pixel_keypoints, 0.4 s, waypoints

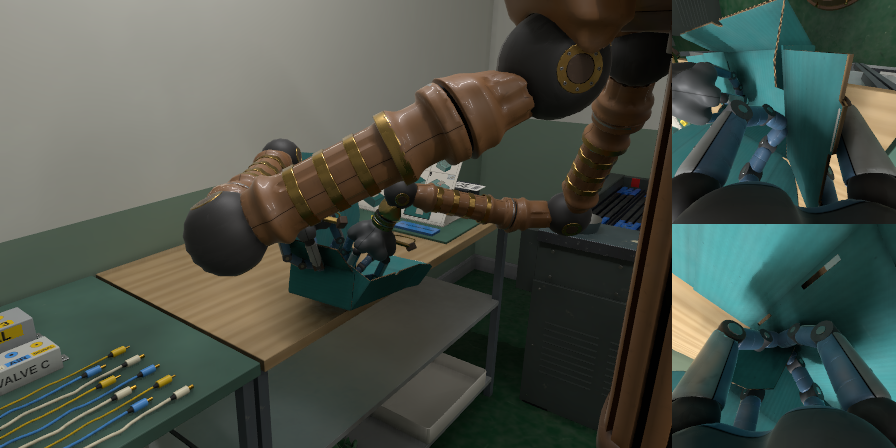R 40 140 1470, -41 77 49, -56 21 -80, 3, tips 0 -20 172, 11 -11 168, -1 2 173, -9 -7 177. L -39 86 1264, 25 76 60, 18 57 -80, 8, tips 0 19 170, 10 2 165, -1 -8 164, -13 8 167. Base. Camera 642, -1 -94 -33

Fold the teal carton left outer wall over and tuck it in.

R533539503514589499511591503t500510495i490512494m501477482r532507476 L469501506485564508483556503t500496498i495498500m501503500r508492497 B500500500
